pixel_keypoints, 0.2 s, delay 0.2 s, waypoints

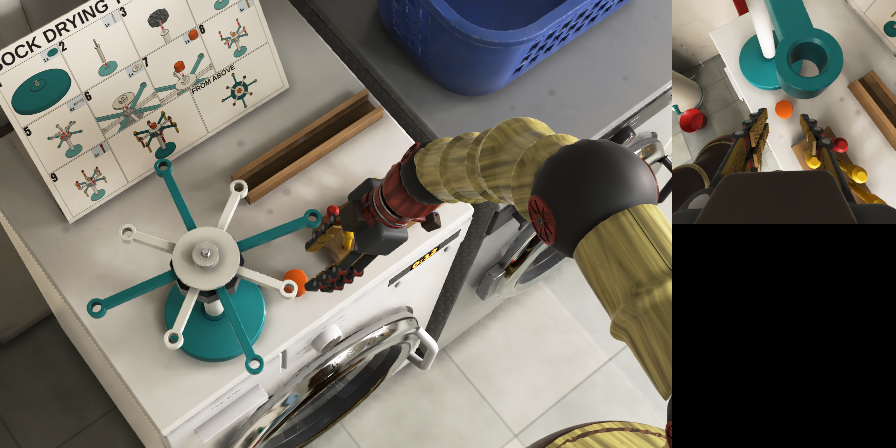R -22 57 1531, -52 44 73, -17 -89 42, 52. Base. Camera 1496, 5 -41 -91

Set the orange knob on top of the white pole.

R526508504486593504478526503 B499500500
